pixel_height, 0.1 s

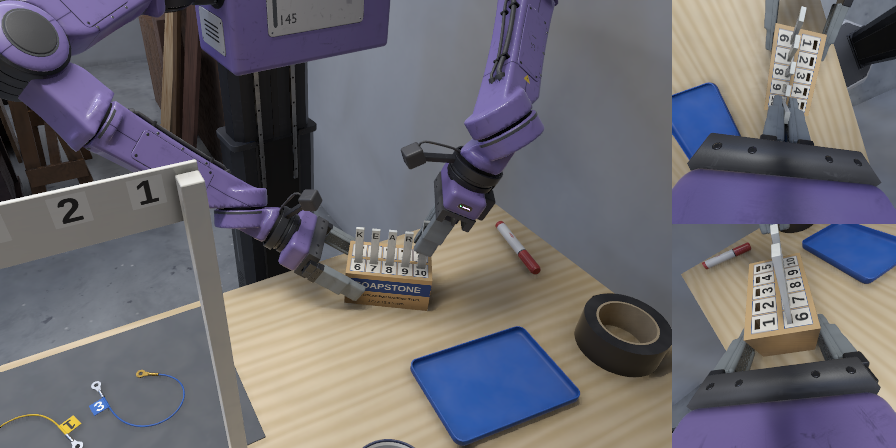R 43 553 612, 86 50 -11, -12 0 -99, 82. L 140 476 590, -34 94 5, 12 0 99, 8. Camera 588, 1 60 80, 100 -2 0

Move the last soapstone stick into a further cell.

R356270035500500500494 L423252093500500500492
